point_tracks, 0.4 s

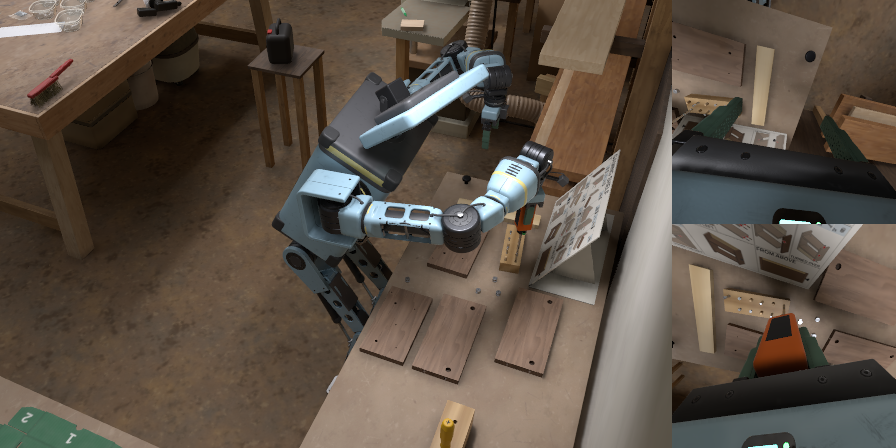R 543 -27 1908, 5 73 68, 9 68 -73, 42. L 498 -288 2136, 6 74 67, 41 -63 66, 110. Base. Camera 2312, -5 -73 -68
0: (530.0, 181.4, 1.826)
1: (520.5, 206.6, 1.930)
2: (526.9, 220.9, 1.885)
10: (493.2, 101.8, 2.055)
11: (494.5, 123.1, 2.179)
12: (484.0, 145.0, 2.094)
base: (0.000, 0.000, 0.000)

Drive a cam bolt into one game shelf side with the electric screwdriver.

0: (514.6, 171.4, 1.815)
1: (506.6, 198.4, 1.916)
2: (511.7, 210.2, 1.878)
10: (493.1, 101.8, 2.055)
11: (494.4, 123.0, 2.179)
12: (483.9, 145.0, 2.094)
